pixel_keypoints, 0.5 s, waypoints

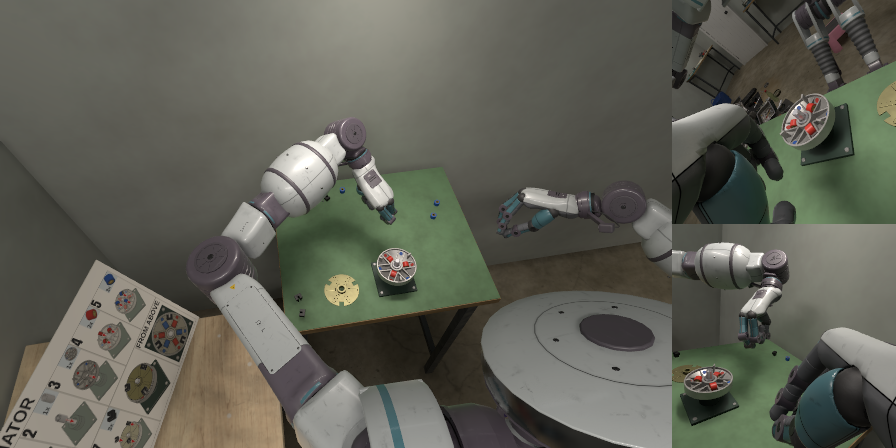R 434 15 1025, -48 62 62, -70 -70 16, 0, tips 20 51 153, 30 65 155, 6 64 154. L 121 -31 1134, 20 47 86, -61 -63 48, 14, tips 24 -34 134, 26 -82 136, 9 -54 93. Base. Camera 1029, 0 -58 -81

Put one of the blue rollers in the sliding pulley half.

R705461501671511501665503501t501503500i500497499m501499499 L503425610508436605515438615t500500500i500500500m500500500 B500500500
